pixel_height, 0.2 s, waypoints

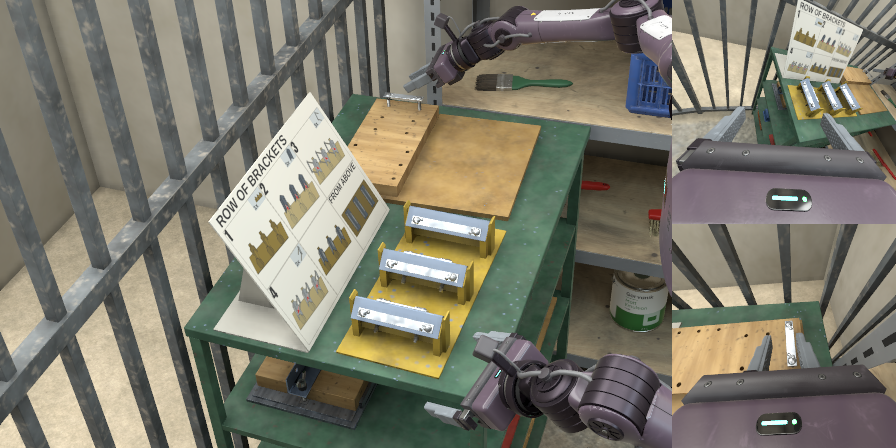R 73 1120 1898, -77 58 28, 34 0 94, 34. L 80 985 895, -54 51 67, 62 -30 72, 110. Base. Camera 1238, -6 62 78, 100 9 0

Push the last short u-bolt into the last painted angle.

R412079116499500501500 L459374252500500500500 B500500500
